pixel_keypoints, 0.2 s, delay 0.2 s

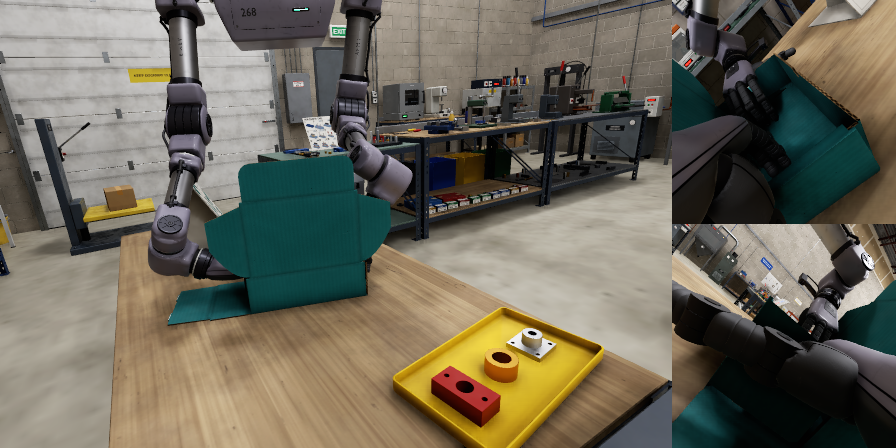R -150 156 813, 54 81 24, 84 -55 -3, 59, tips 123 11 37, 24 86 126, 5 85 124, -14 85 122, -36 86 110. L 31 102 828, 10 97 24, 97 -15 18, 60, tips 15 -9 124, 24 -84 126, 5 -84 125, -14 -85 121, -36 -85 109. Base. Camera 378, -7 -95 -30

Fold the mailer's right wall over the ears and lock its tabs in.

R399530503417608503445583503t501501501i500500499m500496500r500501500l500500500 L508489503532562503494572502t500500500i500500500m500500500r500500500l500500500 B500500500
